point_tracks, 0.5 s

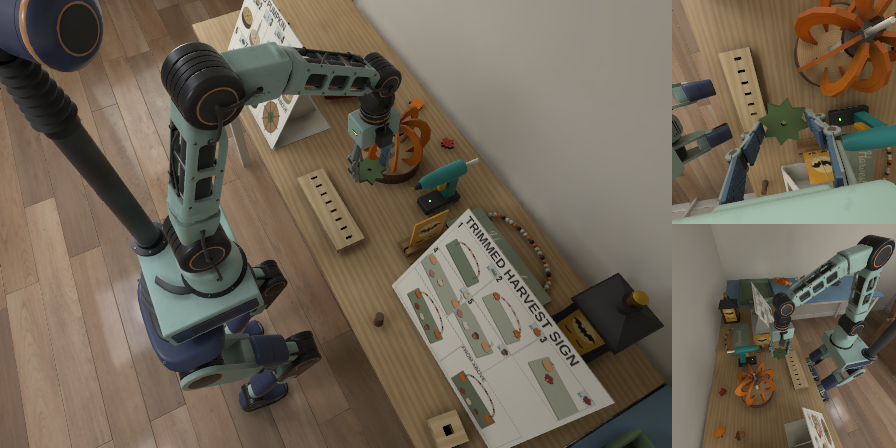R 82 -138 1090, 1 49 87, 86 -45 25, 71. Base. Camera 1061, 0 -49 -87
0: (371.9, 132.6, 0.985)
1: (352.8, 173.7, 1.078)
2: (384.4, 157.9, 1.101)
base: (0.000, 0.000, 0.000)

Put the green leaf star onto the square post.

0: (389.5, 81.8, 0.995)
1: (369.7, 124.9, 1.091)
2: (399.1, 114.1, 1.108)
